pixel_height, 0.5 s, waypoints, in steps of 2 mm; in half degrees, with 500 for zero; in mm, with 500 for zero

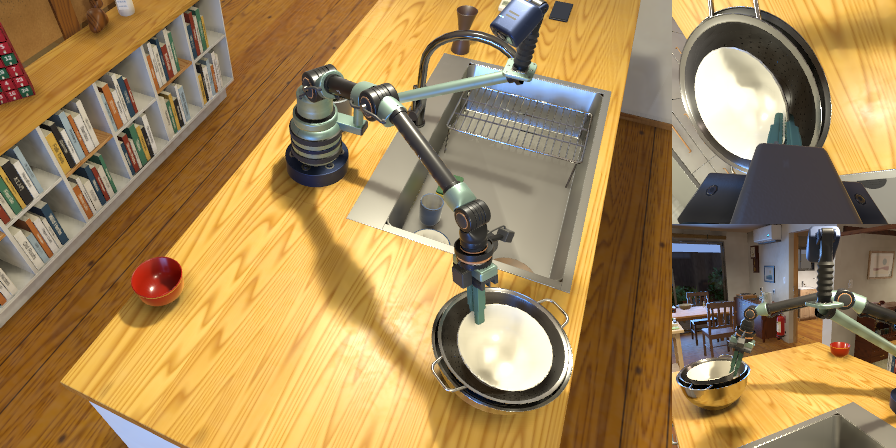R 271 918 557, 17 94 -29, -46 33 82, 3. Camera 1968, 0 76 66, 100 1 0

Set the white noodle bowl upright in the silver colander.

R475319517500500500515
